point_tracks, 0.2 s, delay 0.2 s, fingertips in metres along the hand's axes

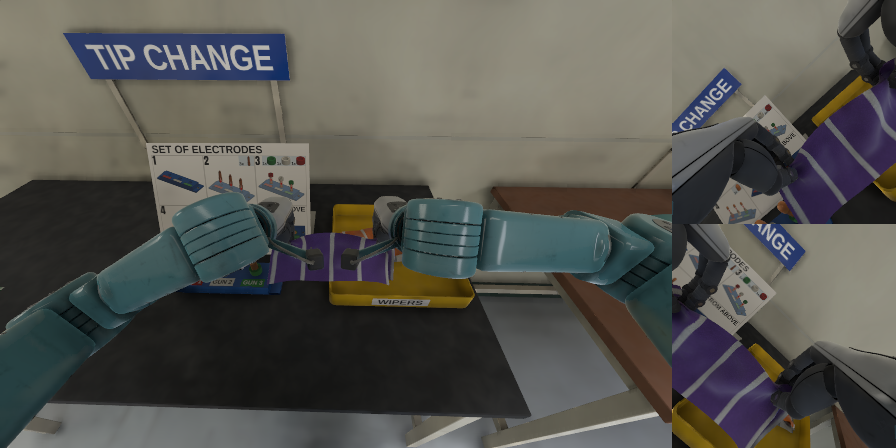R 84 31 452, 0 55 83, 0 -83 55, 0, tips 16 41 123, 21 55 125, 4 53 124. L -93 32 452, 0 55 83, 0 83 -55, 0, tips 16 -40 123, 21 -53 125, 4 -55 124. Base. Head 0 43. Camera 536, 0 -73 -68
0: (392.8, 199.3, 0.352)
1: (380.3, 244.5, 0.447)
2: (379.2, 235.2, 0.458)
3 thumb: (0.016, 0.041, 0.123)
4 index: (0.021, 0.055, 0.125)
5 middle: (0.004, 0.053, 0.124)
10: (271.3, 199.6, 0.352)
11: (284.9, 244.7, 0.446)
12: (286.1, 235.4, 0.457)
13 thumb: (0.016, -0.040, 0.123)
14 index: (0.021, -0.053, 0.125)
15 middle: (0.004, -0.055, 0.124)
base: (0.000, 0.000, 0.000)
head: (-0.002, 0.751)

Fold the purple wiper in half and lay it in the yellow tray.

0: (392.6, 199.2, 0.352)
1: (380.2, 244.4, 0.447)
2: (379.1, 235.1, 0.458)
3 thumb: (0.017, 0.048, 0.120)
4 index: (0.021, 0.048, 0.122)
10: (271.2, 199.5, 0.352)
11: (284.9, 244.7, 0.447)
12: (286.1, 235.4, 0.458)
13 thumb: (0.016, -0.048, 0.120)
14 index: (0.021, -0.047, 0.122)
15 middle: (0.004, -0.053, 0.123)
base: (0.000, -0.083, 0.005)
